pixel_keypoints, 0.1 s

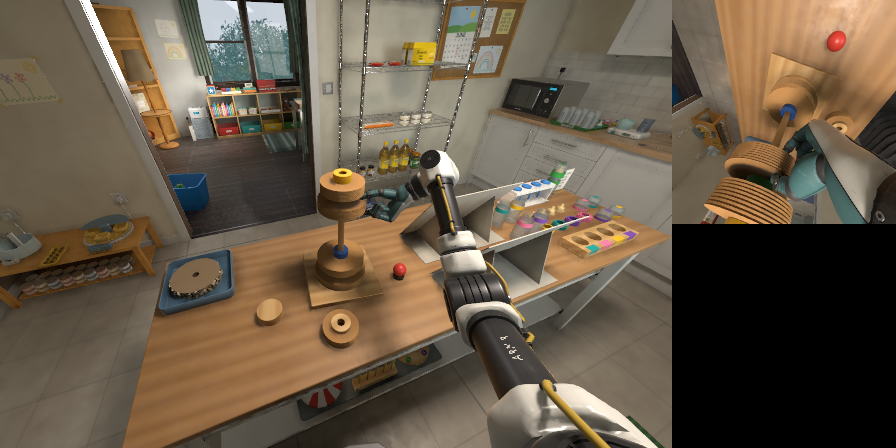R 80 -59 717, -99 -5 15, 5 80 59, 15, tips 15 26 124, 15 67 125, 7 45 63, -10 42 56, -22 42 51. Base. Head -20 36. Camera 706, 0 -80 -60

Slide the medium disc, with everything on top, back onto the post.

R567478513526471518526479506t502516496i502486496m500499501r500500500l500500500 B500500500
